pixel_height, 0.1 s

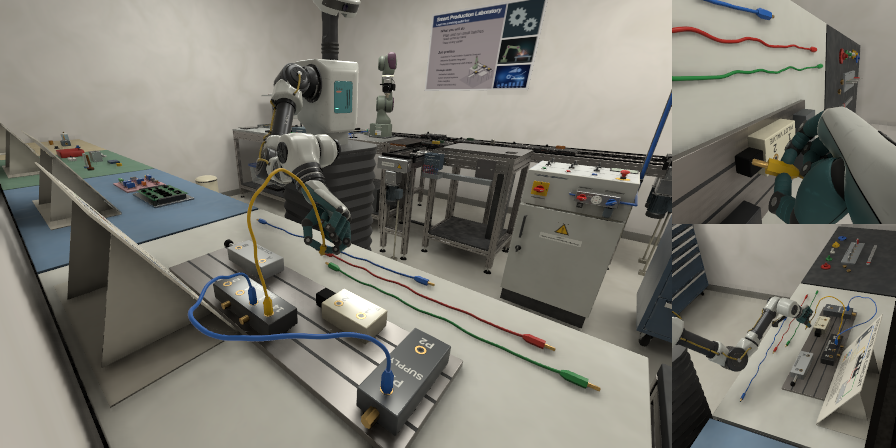R -26 282 534, -24 78 -58, 96 13 -23, 0, tips 17 36 106, 19 56 108, 7 45 63, -11 43 56, -22 42 51. Base. Camera 385, 0 38 92, 100 0 0

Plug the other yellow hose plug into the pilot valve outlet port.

R345255113489516495501t504525483i505477483m500500500r500500500l501499500 B500500500
